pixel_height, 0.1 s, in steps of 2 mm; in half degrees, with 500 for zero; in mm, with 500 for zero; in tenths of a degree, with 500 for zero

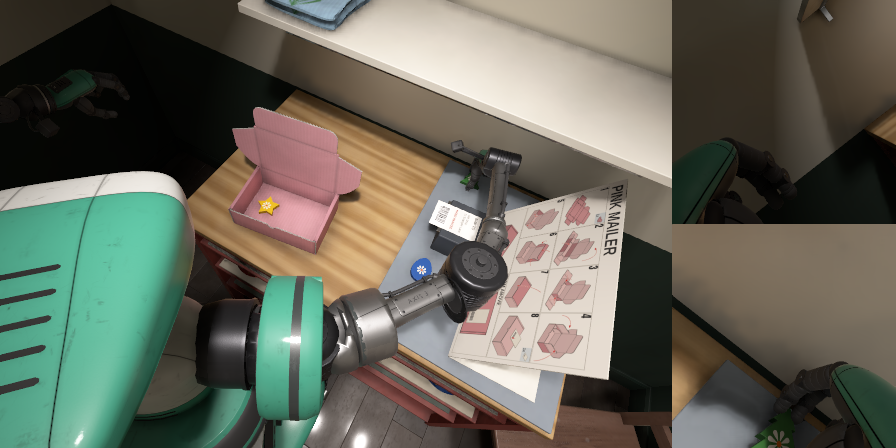R 439 764 606, -1 100 1, 46 -1 89, 55, tips 15 12 124, 25 82 125, 5 82 125, -9 40 59, -21 39 54. L -496 599 663, 31 85 43, -49 53 -69, 36, tips 15 -21 124, 24 -72 125, 6 -73 125, -10 -40 66, -21 -39 60. Base. Camera 1640, 5 87 50, 100 -6 0

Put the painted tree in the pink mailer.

R473174445500500500485t500510499i498495499m501494499r500501498l500501499 L116103521500500500501t500501500i500501500m500500500r500499499l500500500 B500500500
